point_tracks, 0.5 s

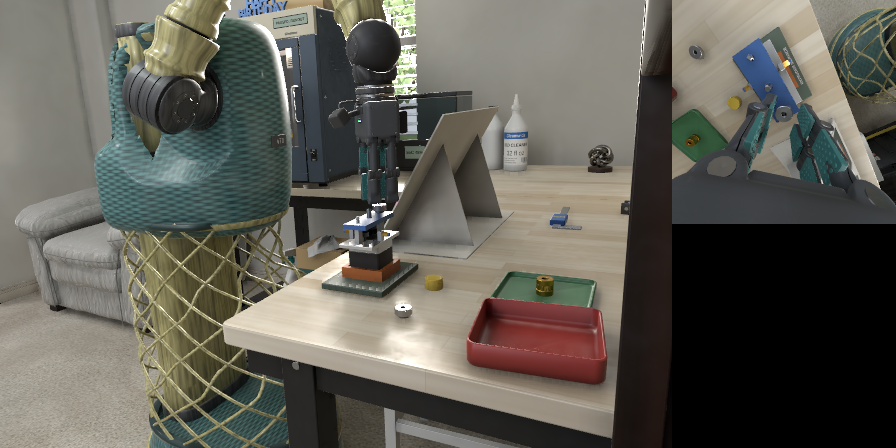R 74 -57 861, 6 97 23, -22 -21 95, 30. Camera 1054, -6 -97 -23
0: (375.3, 117.4, 0.834)
1: (382.7, 191.5, 0.837)
2: (373.8, 187.2, 0.885)

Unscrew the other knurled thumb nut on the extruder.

0: (375.2, 117.2, 0.834)
1: (369.6, 191.4, 0.842)
2: (386.3, 186.7, 0.879)
